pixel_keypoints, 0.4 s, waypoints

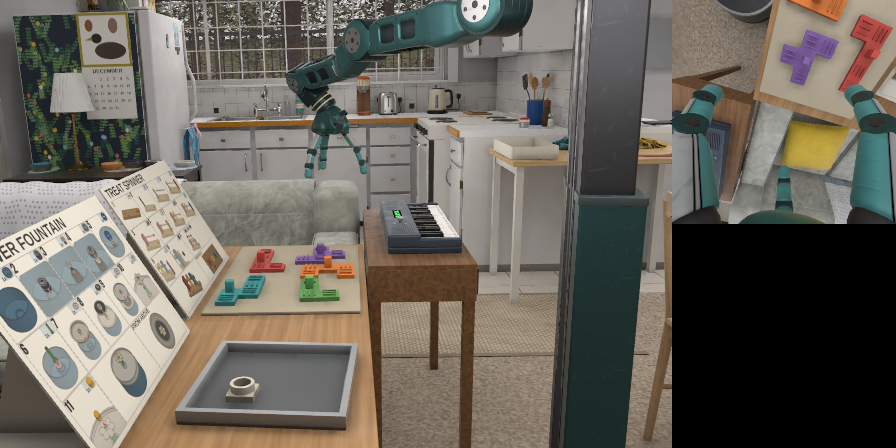R -12 -144 1647, 3 97 23, -97 -3 23, 148, tips 0 -84 153, 73 42 153, -73 42 153. Base. Camera 1264, -2 -97 -23

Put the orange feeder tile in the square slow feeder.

R493347500 B541500504
